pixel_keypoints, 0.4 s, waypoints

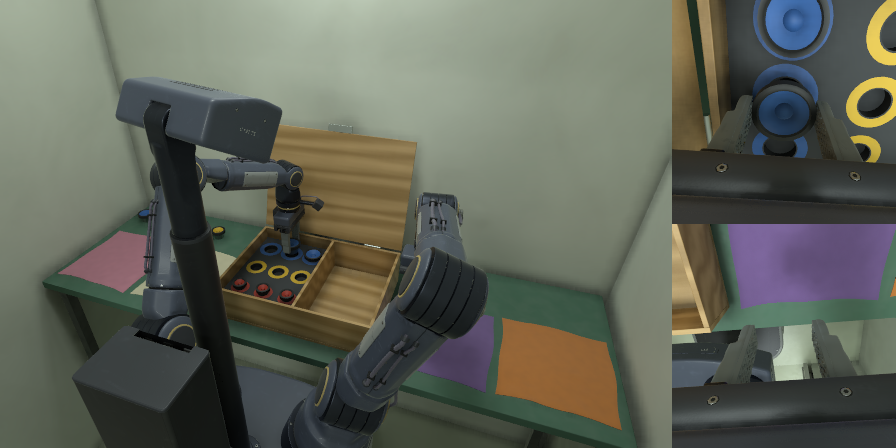R 191 163 958, 0 84 54, 94 18 -28, 48. L -131 56 1293, 0 84 54, -33 51 -79, 53. Base. Camera 846, 0 -84 -54

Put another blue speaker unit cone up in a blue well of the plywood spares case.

R592544500 L452479503451539506459522500 B500500500
